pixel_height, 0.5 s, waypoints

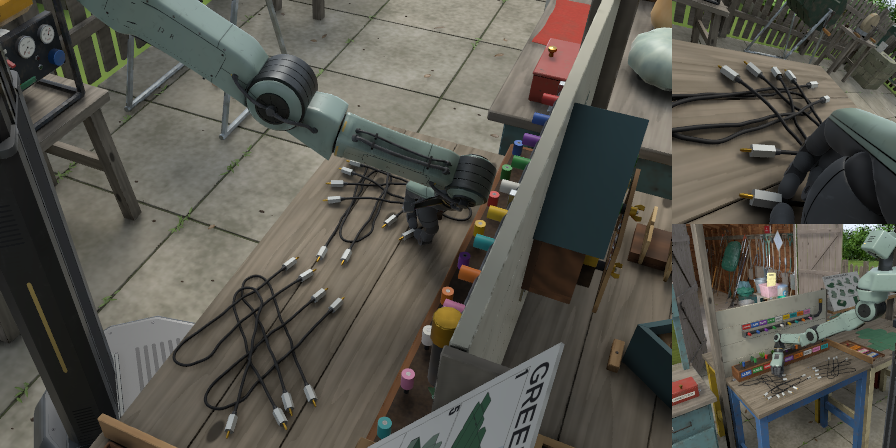R 160 977 1041, -8 100 0, -22 -2 98, 0, tips 22 39 129, 25 66 131, 8 52 90, -13 48 80. Base. Camera 980, 0 68 74, 100 0 0

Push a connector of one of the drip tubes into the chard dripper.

R416231004500500500499t504531482i506473480m500499493r500500494 B500500500
